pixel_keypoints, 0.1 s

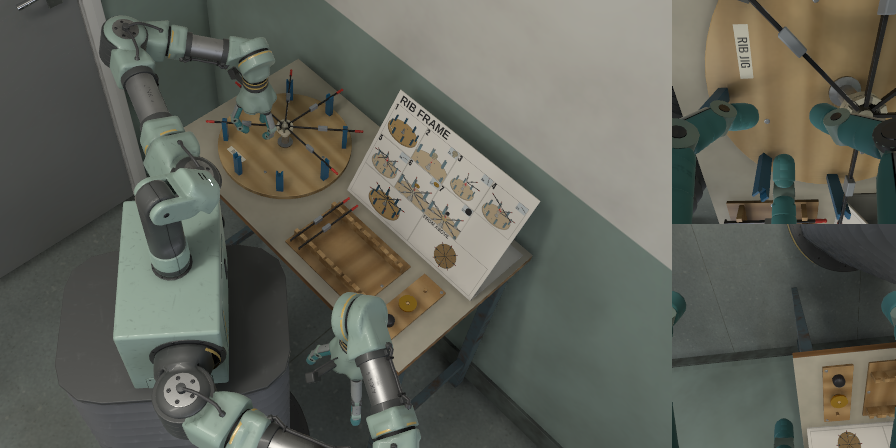R 28 285 1458, -4 56 83, -9 -83 55, 142, tips 0 -82 147, 71 41 147, -71 41 147. L -191 -239 1923, -4 55 83, 33 -78 53, 43, tips 0 30 147, 26 -15 146, -25 -15 146. Base. Camera 1592, 4 -56 -83

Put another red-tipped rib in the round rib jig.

R518685500518788500510667500 L438331479451371479428392481i500500500m499500500 B500500500
